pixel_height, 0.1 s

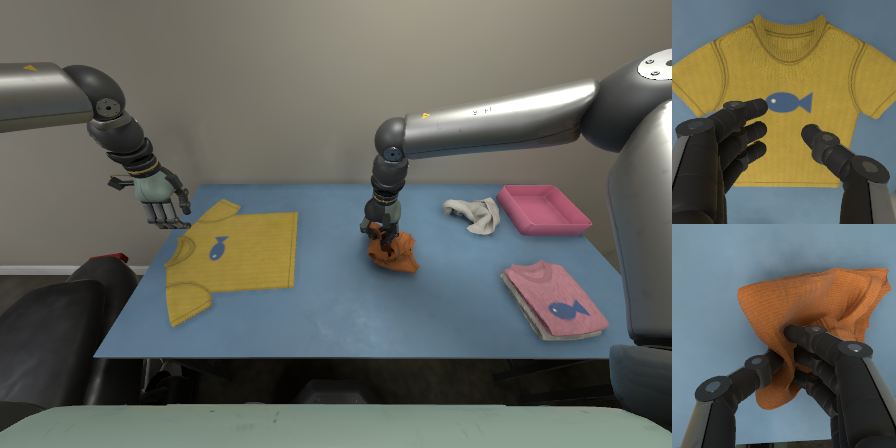R 122 514 404, 3 100 0, 100 -3 3, 6, tips 0 -9 142, 23 9 145, 0 15 146, -23 9 145. L -411 437 407, 0 100 0, 0 0 100, 32, tips 0 26 145, 23 -24 147, 0 -24 147, -23 -24 146. Base. Head 0 49. Camera 602, 0 75 66, 100 0 0

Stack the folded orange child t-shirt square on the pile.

R381230108500502501494t500509496i500497498m500492497r500496499 L180216165500500500501t500500500i500500500m500500500r500500500 B500500500 E501500
